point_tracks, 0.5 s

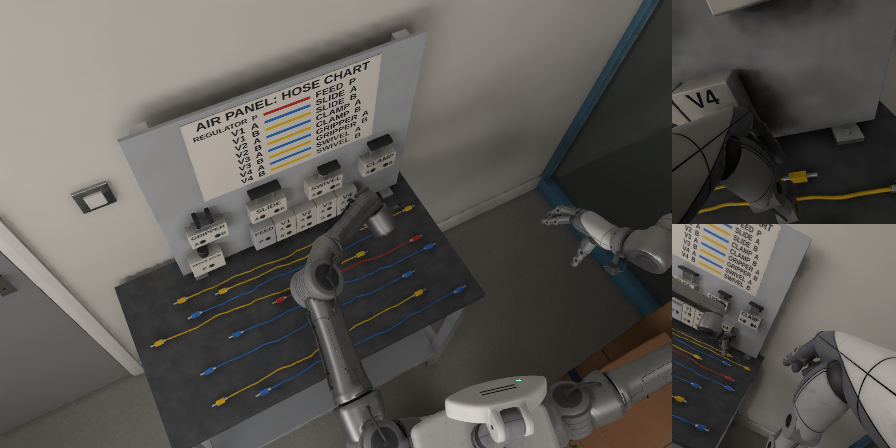R 549 43 1380, -29 37 88, -42 -88 24, 104, tips 9 -10 133, 25 112 135, 6 113 135, -11 113 131. L 110 -29 1834, 23 29 93, 68 64 -36, 13, tips 16 -30 122, 18 -71 123, 7 -47 81, -11 -43 71. Base. Camera 1598, 2 -50 -87
0: (594.0, 222.2, 1.274)
1: (573.0, 263.3, 1.365)
2: (547.1, 218.5, 1.394)
3: (0.009, -0.010, 0.133)
4: (0.025, 0.112, 0.135)
5: (0.006, 0.113, 0.135)
6: (-0.011, 0.113, 0.131)
10: (362.3, 202.1, 1.722)
11: (372.6, 217.2, 1.828)
12: (365.5, 210.8, 1.840)
13: (0.016, -0.030, 0.122)
14: (0.018, -0.071, 0.123)
15: (0.007, -0.047, 0.081)
16: (-0.011, -0.043, 0.071)
base: (0.000, 0.000, 0.000)

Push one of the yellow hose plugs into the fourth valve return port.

0: (593.8, 222.1, 1.274)
1: (572.8, 263.2, 1.365)
2: (546.9, 218.4, 1.395)
5: (0.007, 0.113, 0.135)
10: (364.1, 204.2, 1.749)
11: (374.5, 218.8, 1.854)
12: (367.3, 212.5, 1.866)
14: (0.018, -0.072, 0.123)
15: (0.007, -0.047, 0.080)
base: (0.000, 0.000, 0.001)
